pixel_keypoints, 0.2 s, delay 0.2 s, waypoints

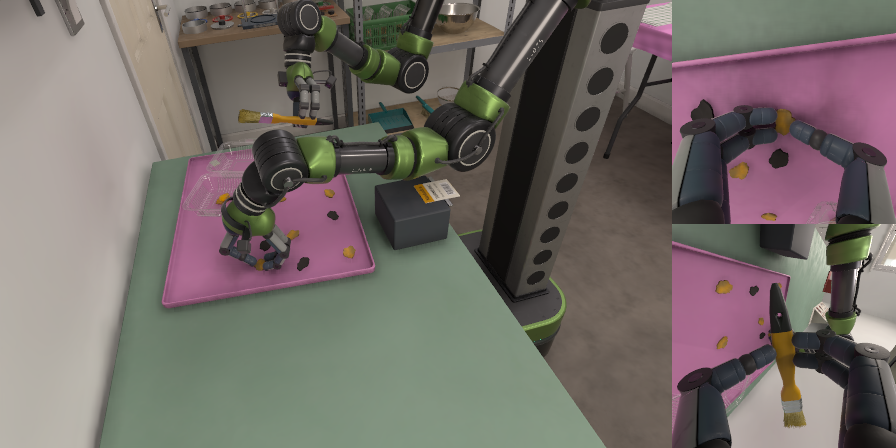R -62 -213 905, 17 90 -40, 29 -43 -86, 15, tips 0 -16 129, 12 16 130, -12 16 130. L -142 77 808, 7 77 64, -100 2 7, 11, tips 0 14 129, 12 -15 131, -12 -13 131. Base. Camera 1411, -7 -76 -64

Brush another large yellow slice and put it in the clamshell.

R461283500468353493471343507t500512493i500490495m500490494 L410440457408519462418523461t500496498i500507497m500506497 B500500500
